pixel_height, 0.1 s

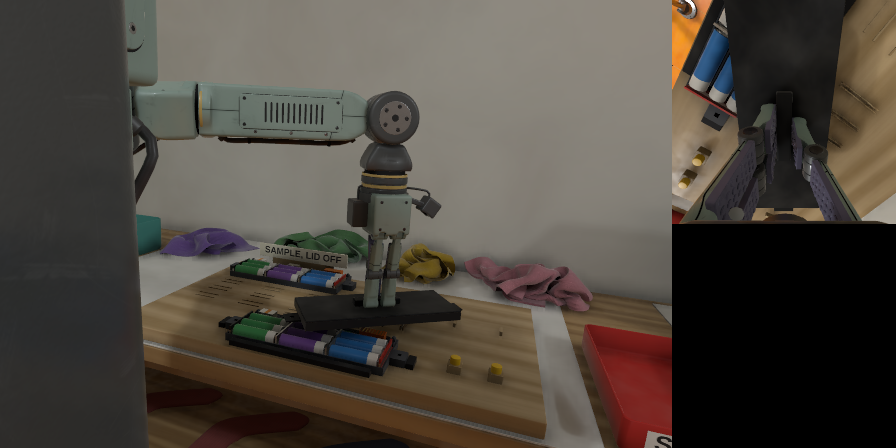R 71 226 628, 1 100 1, -25 -1 97, 13. Base. Camera 316, 1 20 98, 100 -5 0

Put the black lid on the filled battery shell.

R336295089499545501493
